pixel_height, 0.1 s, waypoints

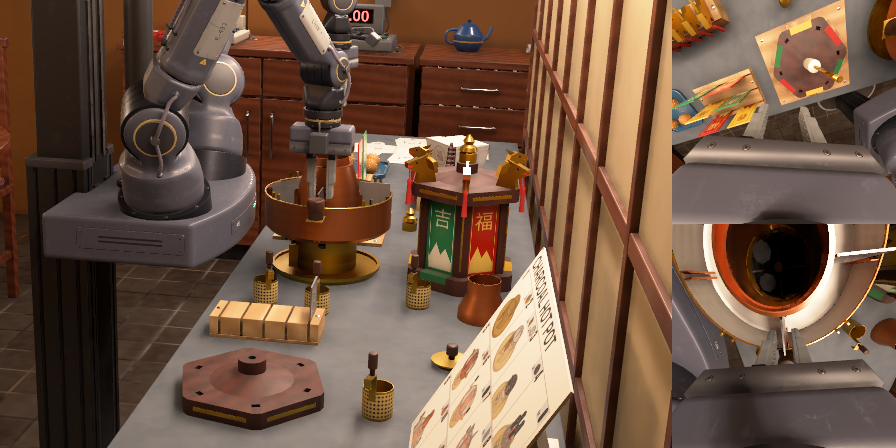R -10 475 1813, 1 100 0, 99 -1 -16, 20. L 12 390 2268, 0 100 0, -52 0 -85, 44. Base. Camera 651, 1 28 96, 100 -4 0

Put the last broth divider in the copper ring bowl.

R321174207500500501500 L334101261499501500500 B500501500
